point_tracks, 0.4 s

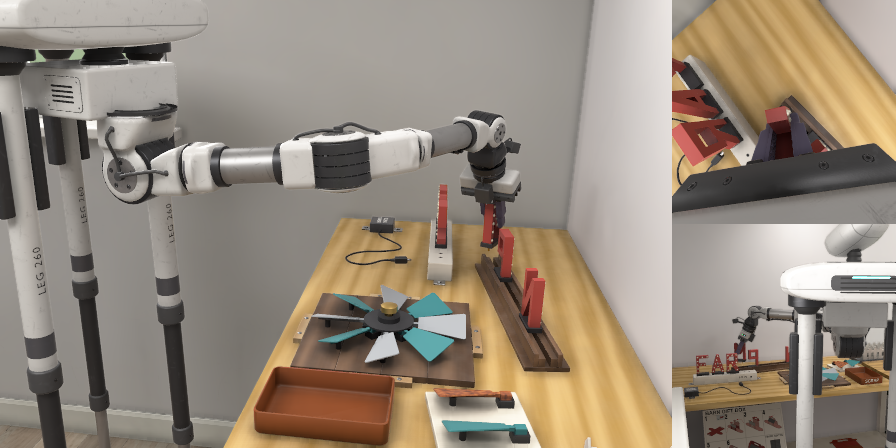R 334 -9 1385, 23 76 60, 83 17 -53, 18. Base. Camera 535, 1 -95 -31
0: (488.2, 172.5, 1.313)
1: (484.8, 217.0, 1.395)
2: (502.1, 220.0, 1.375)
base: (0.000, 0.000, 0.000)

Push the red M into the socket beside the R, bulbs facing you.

0: (467.3, 164.6, 1.327)
1: (481.1, 212.2, 1.388)
2: (487.0, 215.0, 1.370)
